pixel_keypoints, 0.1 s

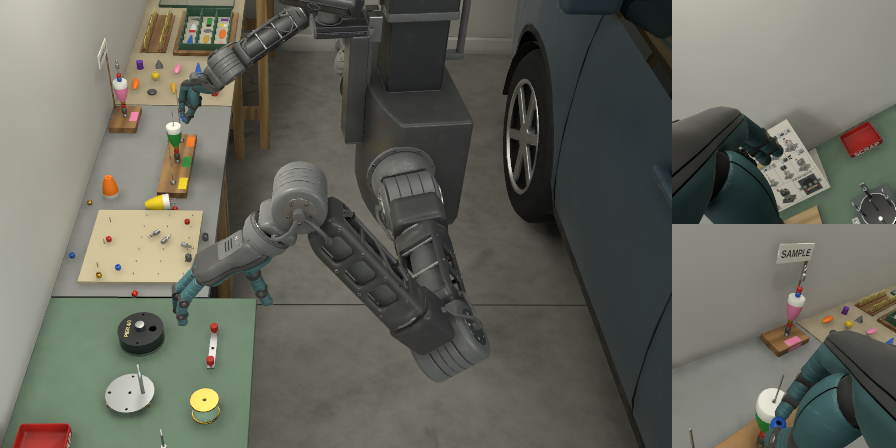R -400 -286 2139, -31 83 46, -54 -55 63, 2, tips 16 35 124, 16 60 125, 7 44 69, -10 41 61. L -158 112 1148, -4 76 65, 99 -7 14, 96, tips 15 12 123, 21 -106 124, 4 -106 125, -13 -107 122. Base. Camera 1389, 4 -76 -65

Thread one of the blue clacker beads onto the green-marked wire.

R358257509349320510347317508t501504499i500497499m500500500r500500500 L384522500 B500500500
